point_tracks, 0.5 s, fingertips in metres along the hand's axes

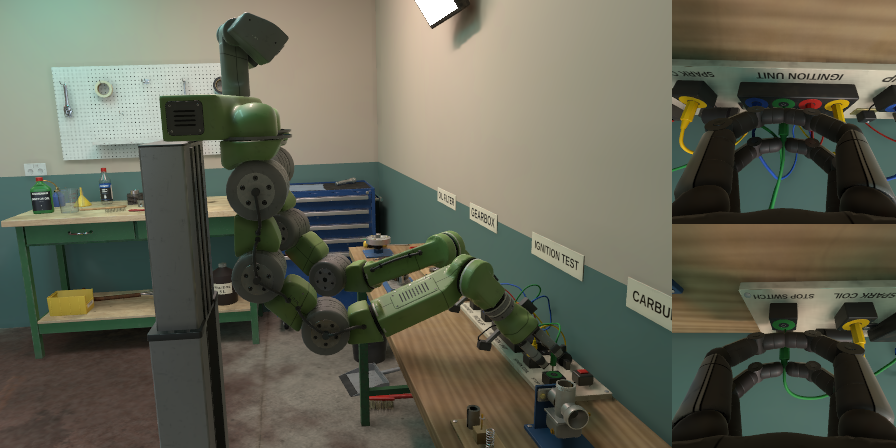R 446 280 1130, 70 69 17, -7 -16 98, 0, tips 18 -3 130, 18 6 130, -18 9 130, -18 -9 130. L 427 241 1343, 66 72 20, -8 -19 98, 0, tips 18 4 131, 18 -5 131, -18 -9 131, -18 9 131. Base. Camera 585, -3 -98 -20
0: (511.4, 319.1, 1.110)
1: (551.0, 359.1, 1.120)
2: (546.5, 355.2, 1.140)
3 thumb: (0.018, -0.003, 0.130)
4 index: (0.018, 0.006, 0.130)
5 middle: (-0.018, 0.009, 0.130)
6 ring: (-0.018, -0.009, 0.130)
10: (477.5, 286.5, 1.319)
11: (505.7, 318.8, 1.352)
12: (508.8, 321.8, 1.333)
13 thumb: (0.018, 0.004, 0.131)
14 index: (0.018, -0.005, 0.131)
15 middle: (-0.018, -0.009, 0.131)
16 ring: (-0.018, 0.009, 0.131)
base: (0.000, 0.000, 0.000)

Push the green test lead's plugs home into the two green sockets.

0: (511.2, 323.2, 1.113)
1: (551.6, 362.5, 1.122)
2: (547.1, 358.6, 1.141)
3 thumb: (0.018, 0.020, 0.107)
4 index: (0.018, -0.029, 0.093)
5 middle: (-0.018, -0.025, 0.097)
6 ring: (-0.018, 0.025, 0.096)
10: (477.5, 288.8, 1.321)
11: (505.6, 321.0, 1.354)
12: (508.7, 324.0, 1.334)
13 thumb: (0.018, -0.021, 0.107)
14 index: (0.018, 0.031, 0.093)
15 middle: (-0.018, 0.026, 0.096)
16 ring: (-0.018, -0.026, 0.096)
